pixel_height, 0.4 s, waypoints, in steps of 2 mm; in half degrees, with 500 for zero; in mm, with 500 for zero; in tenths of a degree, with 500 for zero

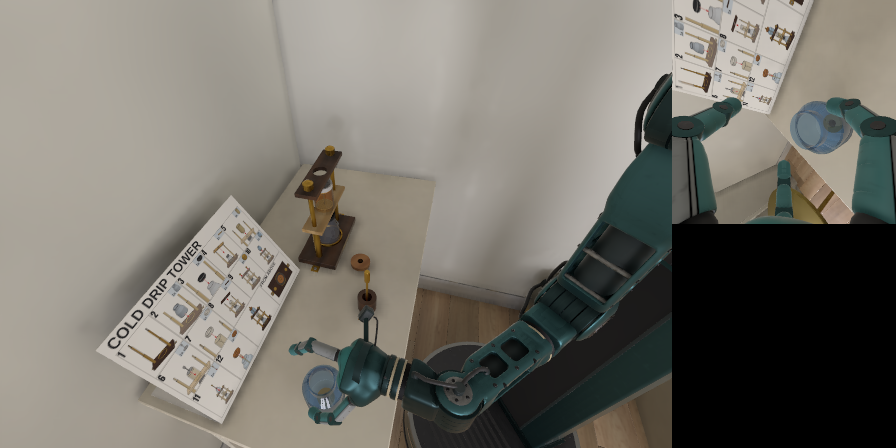R -73 600 224, -72 65 24, 56 76 -34, 110, tips 0 -63 153, 55 32 153, -55 32 153. Base. Camera 1474, -5 70 71, 100 7 0

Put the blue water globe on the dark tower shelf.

R318374430500500500495t500503500i496498500m503498500 B500500500
